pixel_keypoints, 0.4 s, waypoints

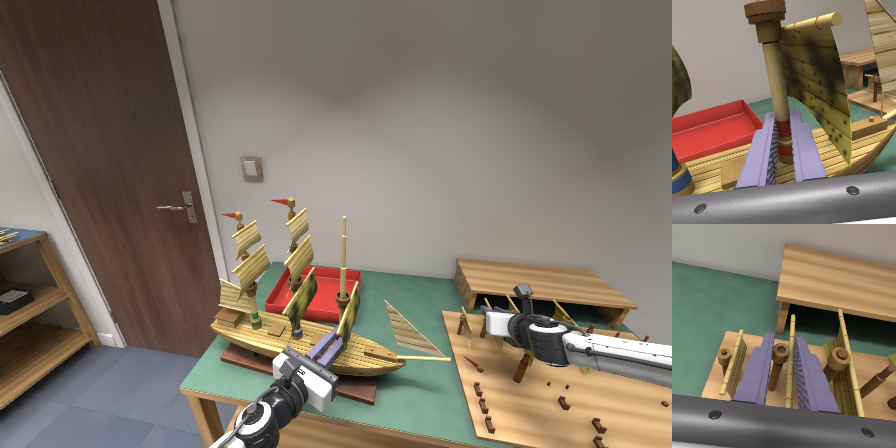R 434 244 713, 17 11 98, 98 3 -18, 23. L 14 266 615, 54 -26 80, 84 22 -50, 15. Base. Camera 624, 0 -92 -40

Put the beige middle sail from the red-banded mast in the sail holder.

R673648504648630500656631506 L474715500508665506501659494 B500500500
